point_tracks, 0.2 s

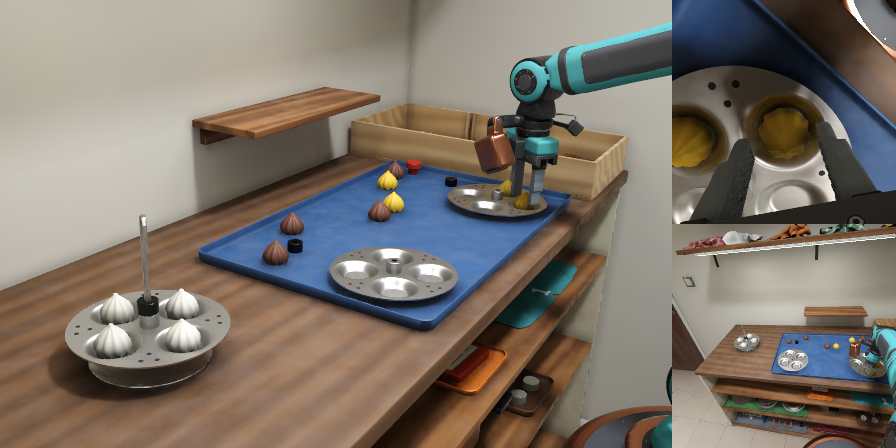R 370 -58 1462, -3 94 35, 35 34 -87, 50. Camera 492, 3 -93 -35
0: (531.3, 133.3, 1.420)
1: (513.9, 187.9, 1.493)
2: (534.3, 198.8, 1.432)

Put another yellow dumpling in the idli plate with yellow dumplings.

0: (519.7, 116.4, 1.406)
1: (502.6, 172.3, 1.479)
2: (522.8, 182.7, 1.418)
